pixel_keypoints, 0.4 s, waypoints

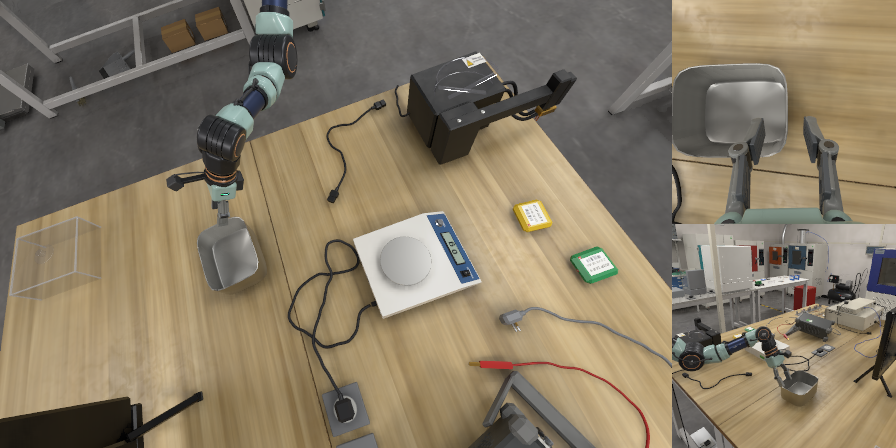R -292 -29 764, -31 59 75, -43 -79 45, 44. Base. Camera 766, -14 -38 -91

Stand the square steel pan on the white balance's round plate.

R386445537388505534381476532
